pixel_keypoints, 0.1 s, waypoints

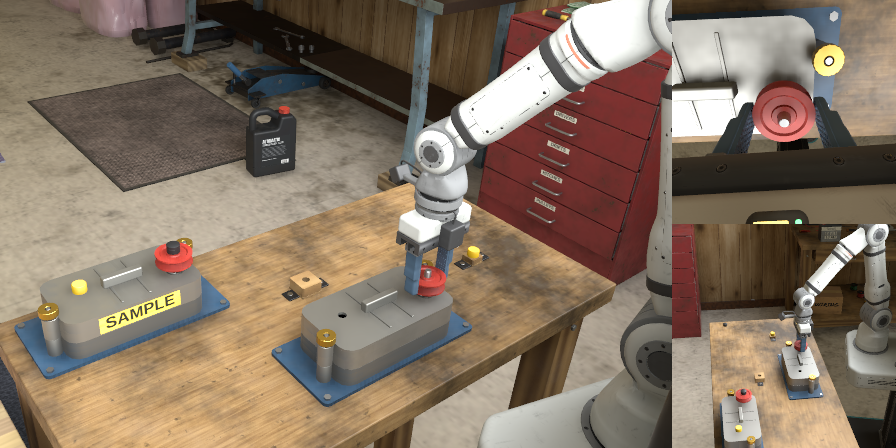R 140 83 1135, -5 86 51, 75 -30 59, 57. Base. Camera 746, 6 -86 -51

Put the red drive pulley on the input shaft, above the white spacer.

R599478500570594497608565503 B501500500
